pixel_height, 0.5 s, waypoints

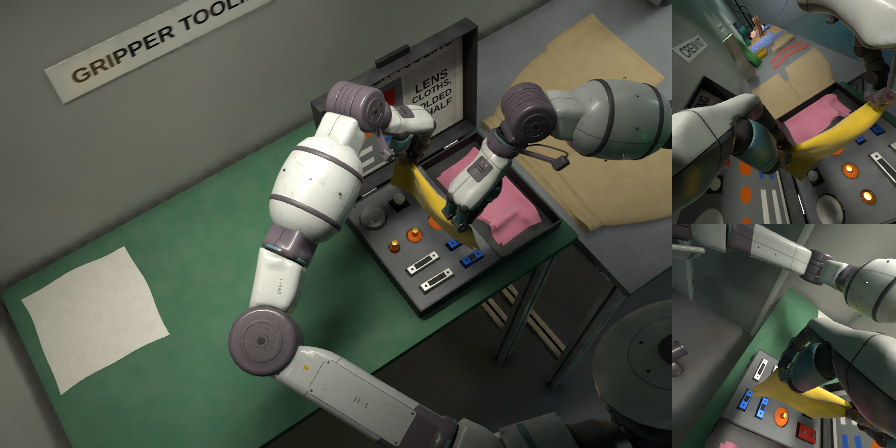R 208 1273 728, 0 100 0, -84 0 -55, 0, tips 23 61 149, 30 76 153, 6 59 152. L 99 1280 881, 0 100 -1, -83 -1 -55, 0, tips 21 -47 153, 30 -64 155, 6 -60 153. Base. Camera 1490, -4 87 49, 100 4 0

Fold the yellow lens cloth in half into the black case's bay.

R498201204500500499500t501511495i500491497m501498499 L437142198501500500500t503478492i499517493m501506498 B500500500
